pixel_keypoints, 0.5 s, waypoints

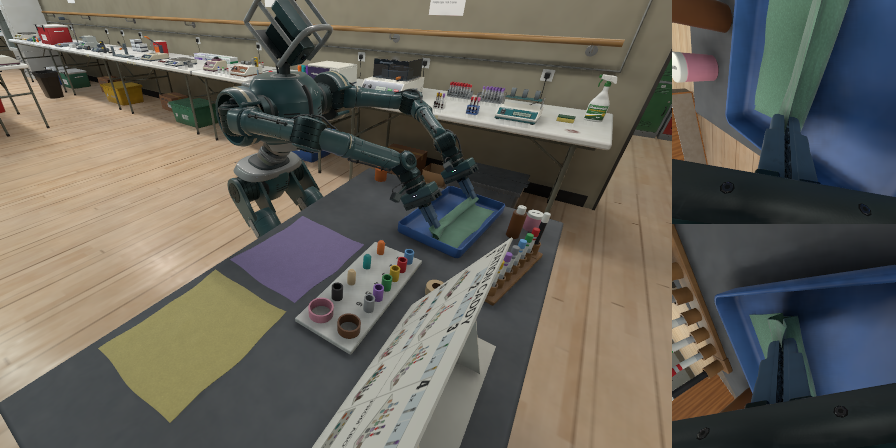R 300 1 1018, 47 88 7, -58 25 78, 2. L 474 -99 1175, 47 88 6, -57 25 78, 2. Base. Camera 1333, 1 -84 -55

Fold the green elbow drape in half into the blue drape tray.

R571449520593498516585502523 L611413517624459514627457521
